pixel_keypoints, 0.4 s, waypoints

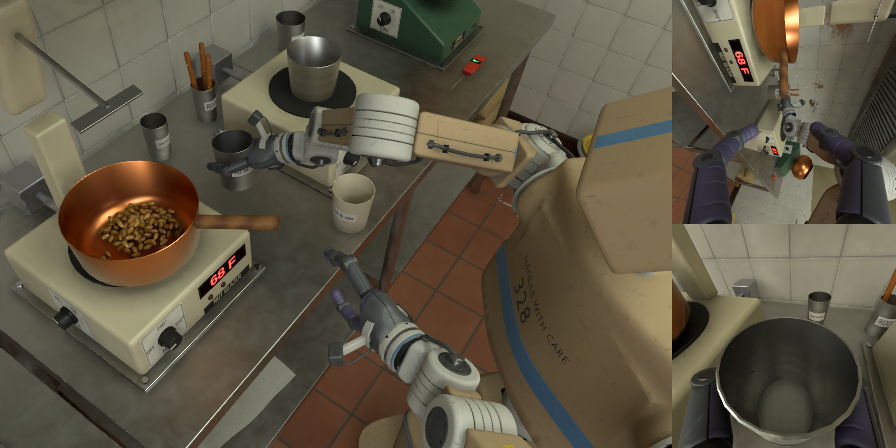R -236 -136 1176, -89 6 44, 31 -63 71, 42, tips 0 -31 145, 0 27 145. L -1 76 823, -52 -47 71, -10 -79 -60, 60, tips 0 38 146, 0 -38 147. Camera 961, 7 -65 -76

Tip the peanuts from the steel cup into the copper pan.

R429427533377437541389417529t500512497i500480494 L547652500495544498501608502t500500500i500500500
